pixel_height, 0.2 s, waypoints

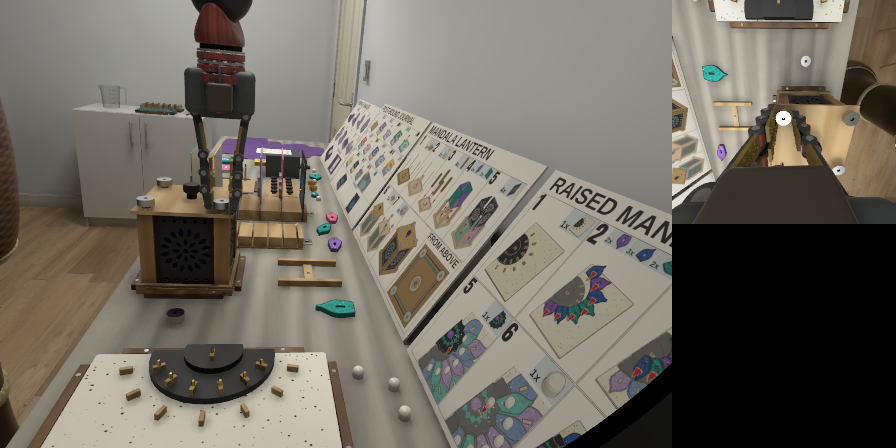R -156 197 628, 0 100 1, -98 0 -18, 22. Base. Camera 359, 3 34 94, 100 -9 0

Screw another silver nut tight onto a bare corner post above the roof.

R220195162499556500490 B500500500
